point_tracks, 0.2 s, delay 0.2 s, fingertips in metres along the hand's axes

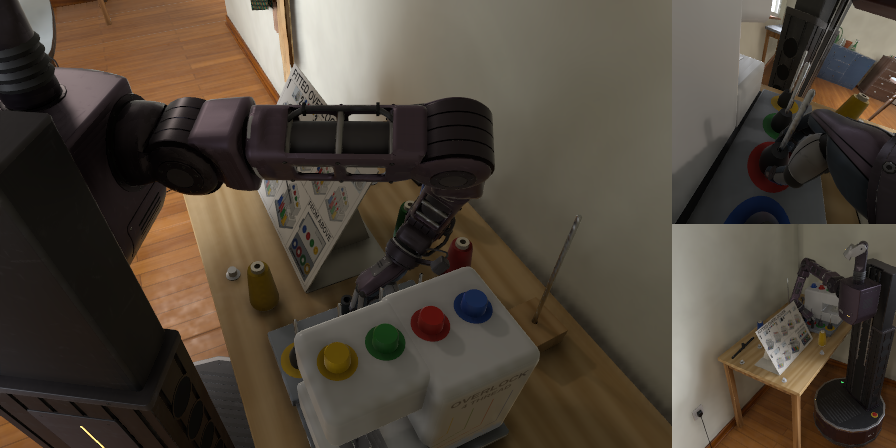R 73 170 830, 7 91 41, -98 14 -12, 28, tips 14 18 105, 20 57 105, 5 58 105, -9 36 47, -18 35 43. Base. Camera 769, -2 -70 -72
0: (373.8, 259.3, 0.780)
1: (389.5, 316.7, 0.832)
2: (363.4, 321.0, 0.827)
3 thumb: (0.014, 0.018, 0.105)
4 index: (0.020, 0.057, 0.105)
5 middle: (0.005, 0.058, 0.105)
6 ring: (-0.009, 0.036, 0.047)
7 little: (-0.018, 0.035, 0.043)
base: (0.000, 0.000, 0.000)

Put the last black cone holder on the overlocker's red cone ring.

0: (374.3, 259.7, 0.780)
1: (390.2, 316.8, 0.833)
2: (363.9, 321.3, 0.827)
3 thumb: (0.013, 0.016, 0.104)
4 index: (0.020, 0.058, 0.106)
5 middle: (0.005, 0.060, 0.105)
